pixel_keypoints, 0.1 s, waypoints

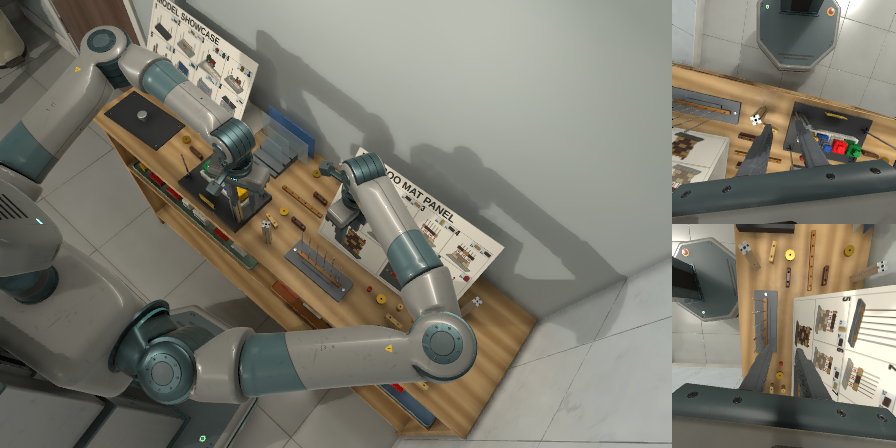R 27 19 1045, -9 44 89, 72 -59 36, 40. L -232 -52 1095, -10 44 89, -95 -32 5, 40. Base. Camera 1141, 9 -44 -89

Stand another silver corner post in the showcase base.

R546492486528536488546515488 L425450503416481503438493502 B500500500
